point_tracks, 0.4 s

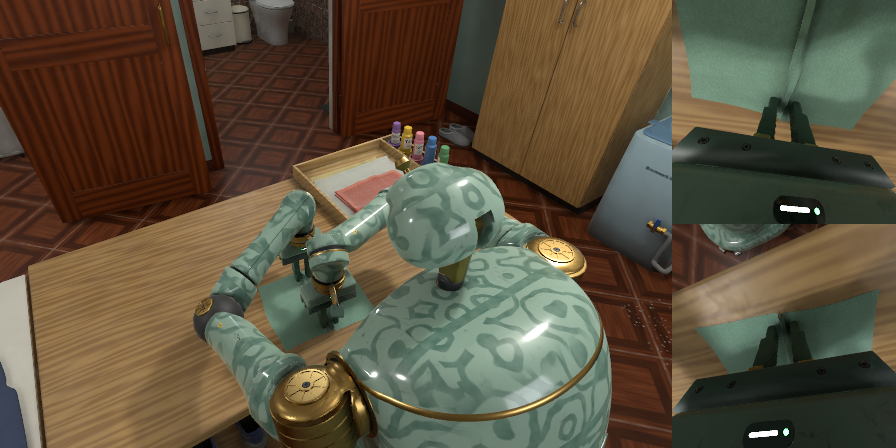R -16 216 959, 0 77 64, -90 29 -34, 19. L -84 126 1066, 0 77 63, -89 28 -35, 18. Base. Camera 795, 0 -77 -64
0: (327.2, 282.7, 0.882)
1: (335.6, 315.5, 0.966)
2: (320.2, 321.7, 0.952)
10: (299.2, 237.2, 0.990)
11: (294.5, 275.7, 1.059)
12: (308.6, 270.7, 1.073)
base: (0.000, 0.000, 0.000)

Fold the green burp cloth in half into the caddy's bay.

0: (327.2, 283.4, 0.884)
1: (334.6, 316.5, 0.967)
2: (321.2, 321.9, 0.955)
10: (299.2, 238.2, 0.991)
11: (295.4, 276.2, 1.061)
12: (307.7, 271.9, 1.073)
